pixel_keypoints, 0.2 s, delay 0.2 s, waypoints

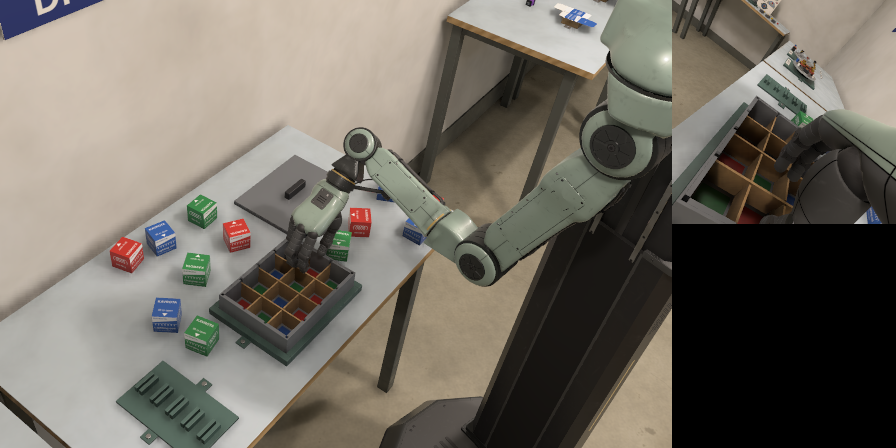R -53 70 1529, -20 77 61, -63 37 -68, 51, tips 20 21 148, 31 91 150, 8 91 150, -13 48 79. Base. Camera 1189, 9 -72 -69

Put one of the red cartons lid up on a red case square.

R500453518506507519474524520t500491500i500509500m500508500r500500500 B500500500
